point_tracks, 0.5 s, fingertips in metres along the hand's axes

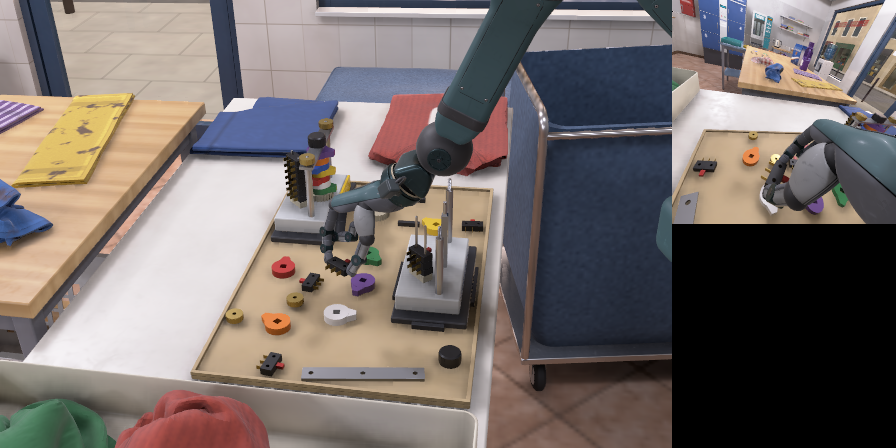R 6 54 1234, -25 94 23, -70 -34 63, 21, tips 15 21 125, 15 69 125, 7 45 64. Base. Camera 805, -5 -86 -52
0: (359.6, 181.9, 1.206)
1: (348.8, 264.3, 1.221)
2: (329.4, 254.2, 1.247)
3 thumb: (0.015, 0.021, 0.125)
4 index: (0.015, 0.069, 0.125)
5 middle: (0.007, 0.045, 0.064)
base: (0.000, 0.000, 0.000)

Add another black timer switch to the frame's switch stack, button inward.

0: (436.4, 133.8, 1.218)
1: (415.7, 212.7, 1.243)
2: (405.1, 206.0, 1.262)
3 thumb: (0.016, 0.033, 0.123)
4 index: (0.016, 0.058, 0.123)
